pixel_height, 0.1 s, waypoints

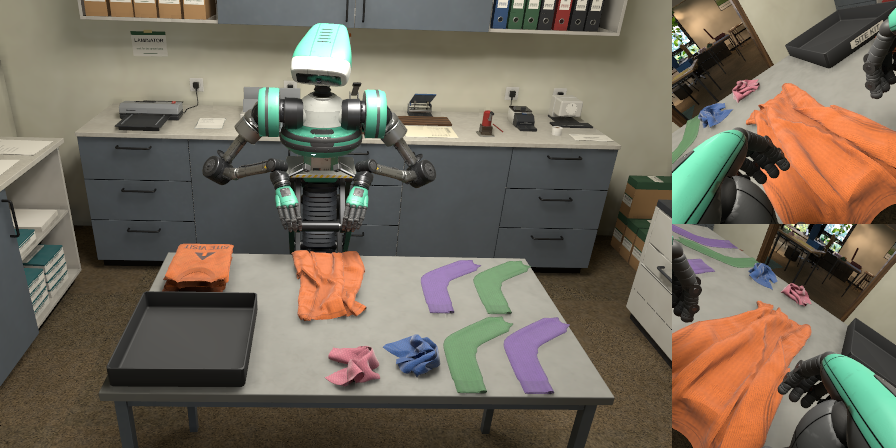R -111 894 1823, 20 98 -9, 22 -14 -97, 55, tips 15 12 125, 21 82 126, 4 82 125, -12 82 122, -28 84 110. L 68 893 1835, -20 97 -11, 12 14 98, 55, tips 15 -12 124, 21 -82 125, 4 -82 126, -13 -82 122, -28 -85 109. Base. Camera 1012, 1 44 90, 100 -3 0

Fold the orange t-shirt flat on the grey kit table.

R290220151505500509503t500499500i500501500m500501500r500502500l500502500 L353220151507500492503t500502500i500500500m500499500r500499500l500500500 B501500500
